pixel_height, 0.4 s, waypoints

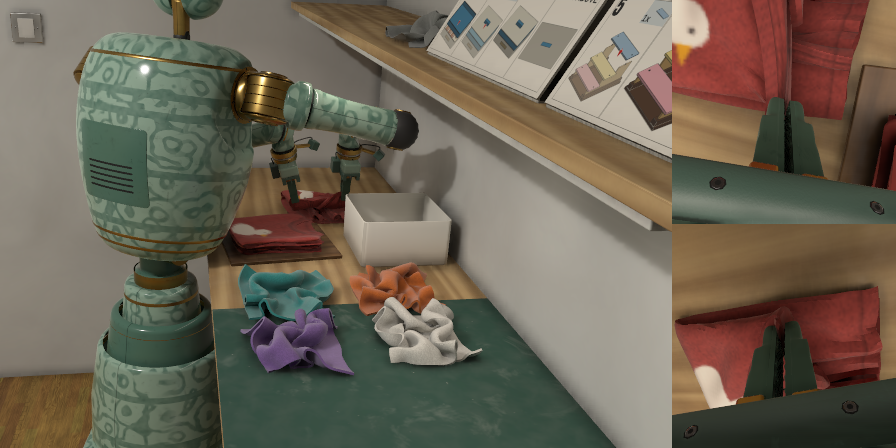R 57 637 1966, -3 99 16, 21 17 -96, 4. L -80 631 1905, 21 95 22, 20 18 -96, 3. Base. Camera 693, 2 35 94, 100 -5 0

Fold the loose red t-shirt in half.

R345201040504500500502 L294205040504500502501
